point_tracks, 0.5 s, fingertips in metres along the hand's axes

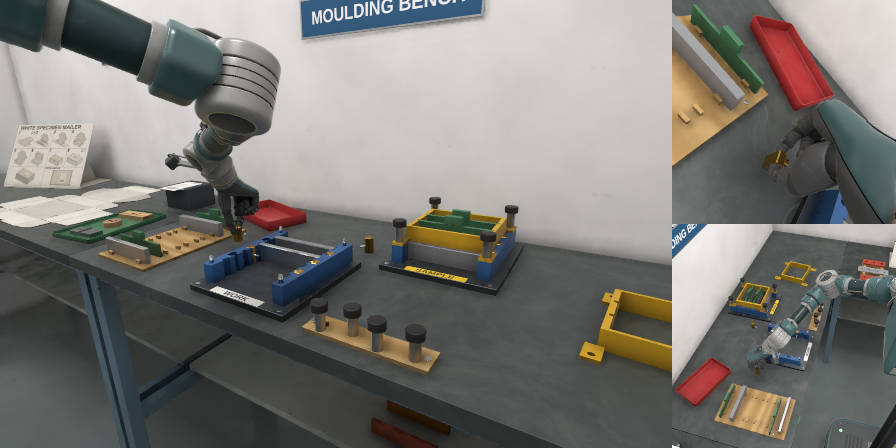R -238 6 967, 3 95 31, 28 -31 91, 4, tips 15 32 124, 16 59 125, 7 44 68, -10 40 61, -21 40 55. Base. Camera 347, -3 -95 -30
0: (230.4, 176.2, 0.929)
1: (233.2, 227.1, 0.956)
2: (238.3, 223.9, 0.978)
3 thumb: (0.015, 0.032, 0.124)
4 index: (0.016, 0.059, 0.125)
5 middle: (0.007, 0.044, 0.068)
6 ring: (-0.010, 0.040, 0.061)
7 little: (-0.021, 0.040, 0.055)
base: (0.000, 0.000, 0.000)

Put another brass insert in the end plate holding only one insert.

0: (223.9, 160.5, 0.814)
1: (227.2, 218.6, 0.842)
2: (233.6, 216.0, 0.859)
3 thumb: (0.016, 0.043, 0.121)
4 index: (0.018, 0.048, 0.121)
5 middle: (0.007, 0.044, 0.064)
6 ring: (-0.010, 0.041, 0.057)
7 little: (-0.021, 0.040, 0.053)
